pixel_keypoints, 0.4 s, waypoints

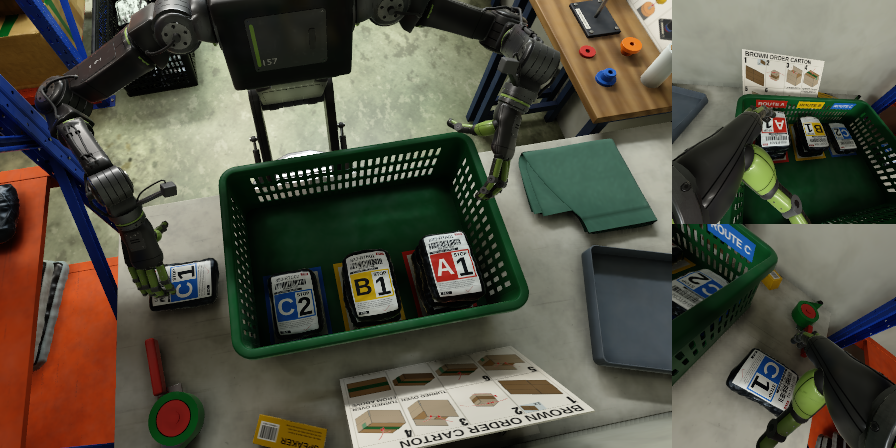R -379 78 992, 9 29 95, 20 93 -30, 96, tips 15 -32 111, 21 125 111, 4 126 112, -13 127 109, -30 122 87. L 252 -127 886, -71 38 60, -30 -93 23, 96, tips 15 36 107, 21 -129 108, 5 -129 109, -12 -130 105, -30 -124 84. Base. Camera 1087, -1 -41 -91

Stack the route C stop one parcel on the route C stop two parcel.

R309551552323542545325611538t500500499i500499500m500499500r500500500l500500500 L678361500t500500500i500499500m500500500r500500500l500499500 B500500500
